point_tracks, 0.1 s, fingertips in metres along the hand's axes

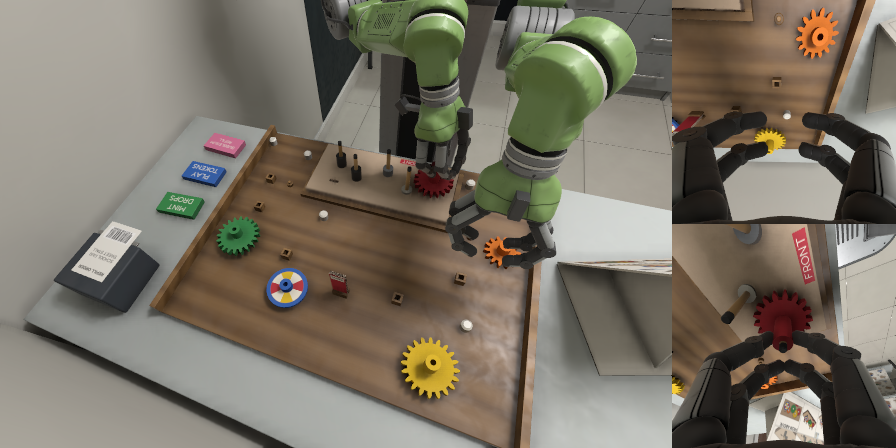R 210 -107 646, 28 65 70, 65 -67 36, 16, tips 18 -17 146, 18 15 146, -18 6 143, -18 -6 143. L 224 41 493, 0 73 68, 93 25 -26, 34, tips 19 25 131, 18 -25 131, -18 -25 130, -18 25 131. Base. Camera 596, -9 -54 -84
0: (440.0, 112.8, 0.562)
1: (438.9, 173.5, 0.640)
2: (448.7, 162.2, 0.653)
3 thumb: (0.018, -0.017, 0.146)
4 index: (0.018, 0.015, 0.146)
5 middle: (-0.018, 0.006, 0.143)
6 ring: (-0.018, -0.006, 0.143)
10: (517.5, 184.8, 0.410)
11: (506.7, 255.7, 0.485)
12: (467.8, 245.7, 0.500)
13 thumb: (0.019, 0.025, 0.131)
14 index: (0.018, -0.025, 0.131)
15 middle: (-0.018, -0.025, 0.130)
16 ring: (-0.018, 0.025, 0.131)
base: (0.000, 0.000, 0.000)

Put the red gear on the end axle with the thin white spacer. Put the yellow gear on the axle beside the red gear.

0: (439.6, 113.3, 0.562)
1: (440.5, 171.7, 0.643)
2: (446.5, 164.7, 0.651)
3 thumb: (0.018, -0.018, 0.146)
4 index: (0.018, 0.014, 0.146)
5 middle: (-0.018, 0.005, 0.143)
6 ring: (-0.018, -0.005, 0.143)
10: (510.3, 200.7, 0.406)
11: (500.5, 269.8, 0.481)
12: (461.4, 259.3, 0.495)
13 thumb: (0.019, 0.026, 0.131)
15 middle: (-0.018, -0.025, 0.131)
16 ring: (-0.018, 0.024, 0.130)
